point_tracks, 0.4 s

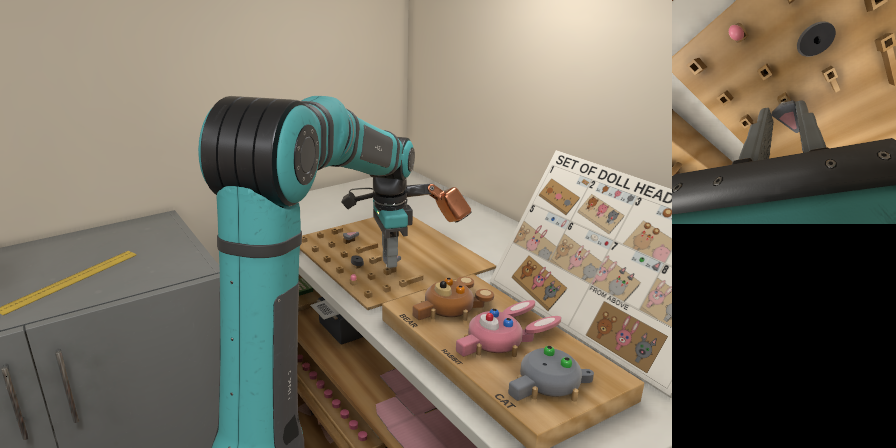R 115 72 1331, 3 91 41, -17 -40 90, 28. Base. Camera 666, -3 -91 -41
0: (388.9, 204.6, 1.282)
1: (391.6, 261.6, 1.310)
2: (386.1, 251.6, 1.352)
base: (0.000, 0.000, 0.000)

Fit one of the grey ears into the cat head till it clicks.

0: (405.5, 194.1, 1.227)
1: (407.7, 253.4, 1.256)
2: (401.9, 244.0, 1.296)
